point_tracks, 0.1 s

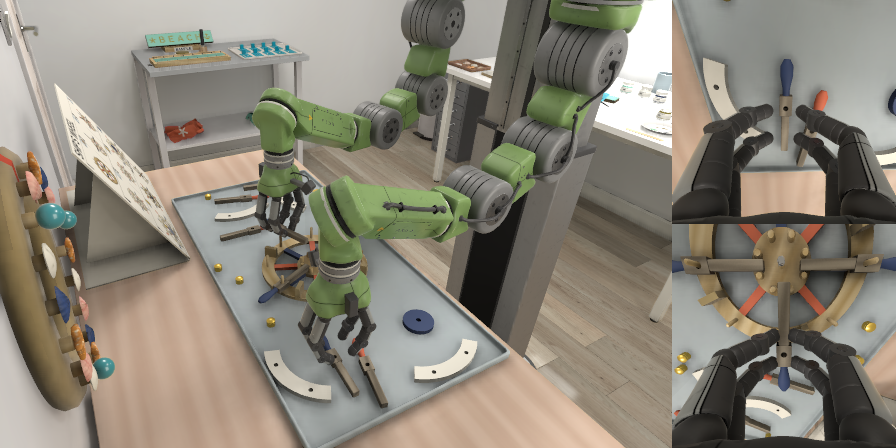R -118 5 1027, -3 84 54, -60 41 -68, 7, tips 19 -11 146, 18 12 146, -18 14 146, -18 -15 146. L 1 195 765, -3 84 54, 90 -22 39, 24, tips 18 20 147, 18 -20 147, -18 -20 146, -18 20 146. Base. Camera 630, 3 -84 -54
0: (278.7, 175.4, 0.963)
1: (284.7, 222.5, 1.037)
2: (276.4, 227.7, 1.018)
3: (0.019, -0.011, 0.146)
4: (0.018, 0.012, 0.146)
5: (-0.018, 0.014, 0.146)
6: (-0.018, -0.015, 0.146)
10: (337.6, 286.3, 0.701)
11: (347.5, 339.4, 0.774)
12: (322.9, 348.1, 0.757)
13: (0.018, 0.020, 0.147)
14: (0.018, -0.020, 0.147)
15: (-0.018, -0.020, 0.146)
16: (-0.018, 0.020, 0.146)
base: (0.000, 0.000, 0.000)

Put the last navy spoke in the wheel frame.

0: (279.1, 178.5, 0.969)
1: (284.1, 225.8, 1.040)
2: (277.8, 229.7, 1.027)
3: (0.019, 0.000, 0.141)
4: (0.018, -0.004, 0.139)
5: (-0.018, -0.003, 0.139)
6: (-0.018, 0.002, 0.139)
10: (338.2, 291.1, 0.705)
11: (348.0, 343.4, 0.778)
12: (323.5, 352.1, 0.761)
